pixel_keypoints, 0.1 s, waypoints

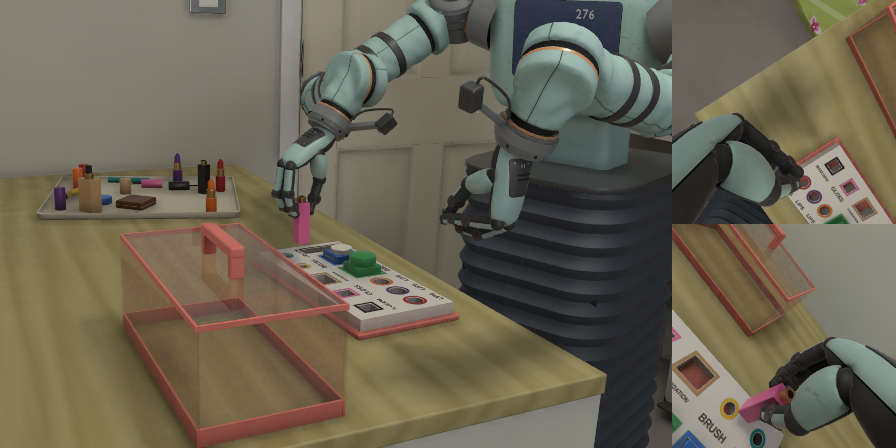R -50 -22 1137, -3 96 28, -82 13 -56, 14, tips 13 25 105, 20 52 105, 6 51 106. L 127 -7 891, -61 27 74, -30 -95 9, 0, tips 10 -34 103, 18 -39 104, 3 -41 105. Base. Camera 1195, 4 -96 -27

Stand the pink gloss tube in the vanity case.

R476358479480484477467486483t500509498i500497499m499495498 L698437501610475501616501501t500498499i500499499m500501499 B500500500
